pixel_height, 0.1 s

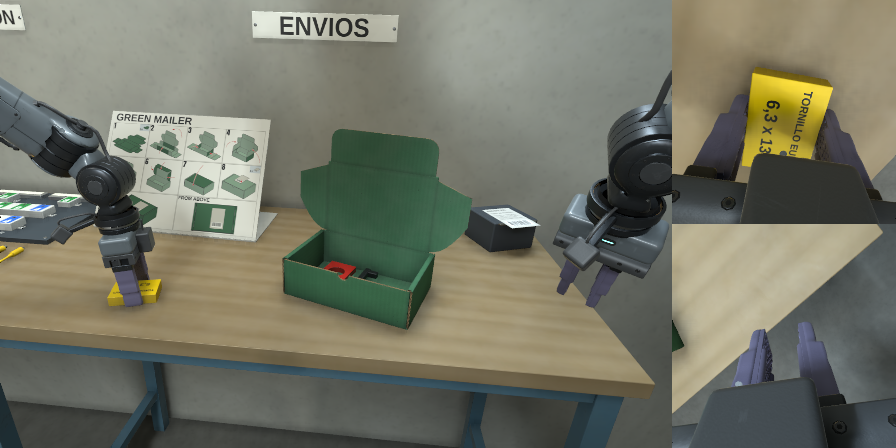R 322 275 474, 10 93 35, 80 14 -59, 24. L -350 420 674, 9 100 1, 19 0 -98, 55. Base. Camera 435, 1 38 92, 100 -3 0

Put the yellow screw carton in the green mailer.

L136288015500500500497 B500500500
